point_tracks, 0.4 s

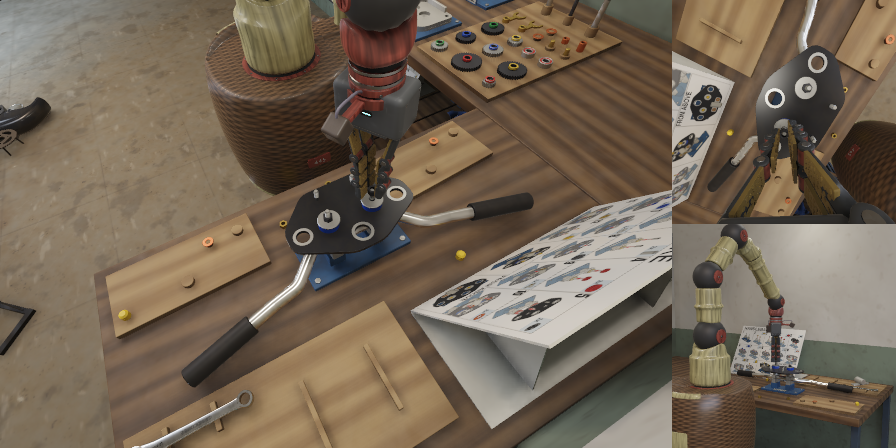R 57 -62 544, 6 57 82, -84 -41 35, 13. Camera 1422, -7 -57 -82
0: (374.3, 119.9, 0.445)
1: (381.4, 186.8, 0.538)
2: (362.8, 178.9, 0.549)

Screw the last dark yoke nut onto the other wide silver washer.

0: (374.0, 126.7, 0.454)
1: (377.4, 189.9, 0.549)
2: (366.2, 185.0, 0.556)
